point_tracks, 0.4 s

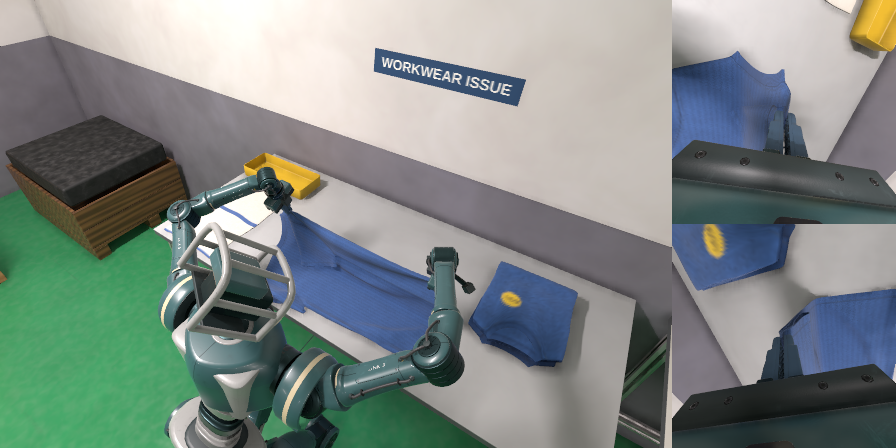R 329 187 1187, 22 46 86, -52 80 -29, 3. L -181 -53 1457, 23 47 85, 53 -80 30, 4. Base. Camera 1923, 0 -75 -66
0: (442.4, 269.7, 1.084)
1: (443.5, 280.5, 1.190)
2: (440.2, 286.8, 1.183)
10: (275.7, 191.9, 1.354)
11: (288.9, 206.5, 1.460)
12: (285.3, 211.5, 1.453)
base: (0.000, 0.000, 0.000)

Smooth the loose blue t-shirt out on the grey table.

0: (442.3, 270.1, 1.082)
1: (443.2, 281.3, 1.188)
2: (440.2, 287.0, 1.182)
10: (275.2, 192.3, 1.352)
11: (288.2, 207.2, 1.458)
12: (285.0, 211.7, 1.451)
base: (0.001, 0.001, 0.000)
